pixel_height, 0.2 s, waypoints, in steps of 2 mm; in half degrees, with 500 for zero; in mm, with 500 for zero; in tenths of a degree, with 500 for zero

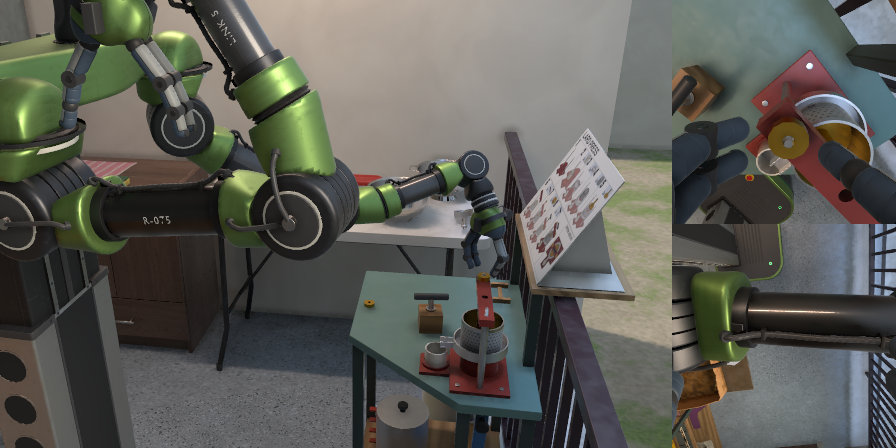R -248 192 752, 0 100 0, 98 0 -20, 126, tips 0 -75 146, 12 74 147, -12 74 147. L 345 722 1392, 0 100 1, 57 1 -82, 44, tips 0 31 145, 12 -30 147, -12 -30 146. Base. Camera 1762, 0 40 92, 100 1 0

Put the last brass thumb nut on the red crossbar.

R124118785 L470251533499497500501t500501500i500500500m500500500 B500500500
